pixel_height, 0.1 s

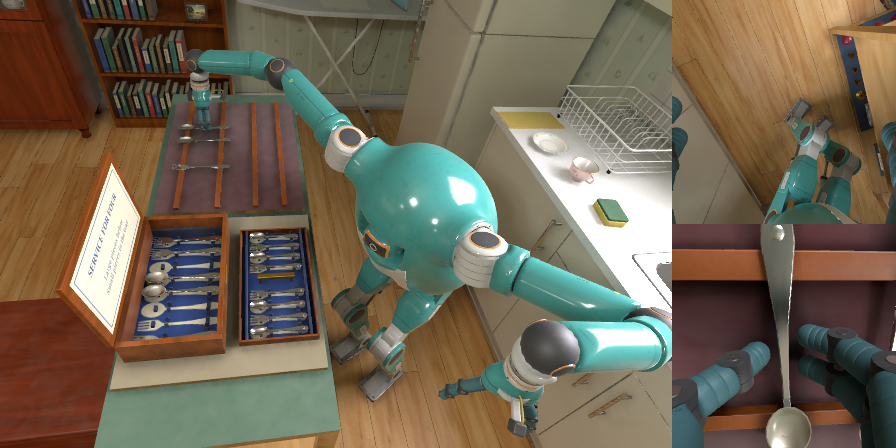R -380 882 1256, 1 100 -7, 20 -7 -98, 18, tips 0 -18 146, 12 17 146, -12 17 147. L 342 729 259, 1 100 1, -96 0 28, 126, tips 0 75 145, 12 -74 147, -12 -74 147. Base. Camera 914, 7 73 68, 100 -10 0

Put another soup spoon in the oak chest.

R206126030500500500499t500502500i500498500m500498500 L486405186 B500500500
